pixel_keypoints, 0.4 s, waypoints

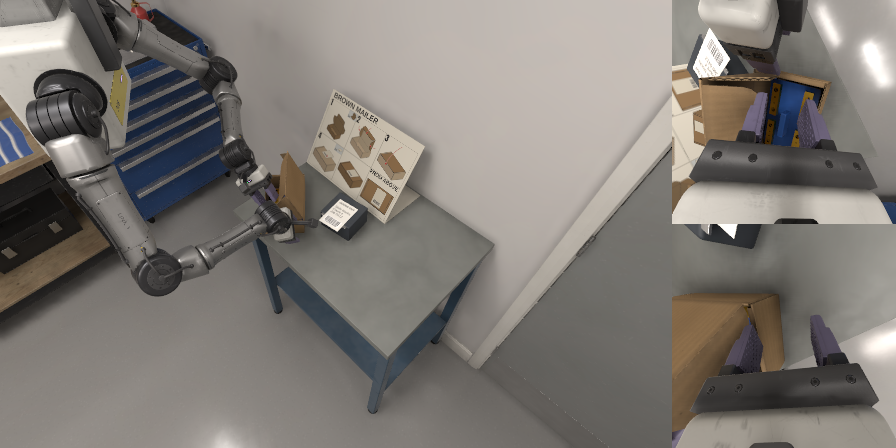R -143 20 1286, 23 22 95, 15 96 -26, 60. L -218 -80 1275, 50 76 42, -85 35 39, 40. Base. Camera 1949, -1 -61 -79

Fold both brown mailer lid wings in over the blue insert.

R442495504454494503456525504 L408426520425474516437465518 B500500500
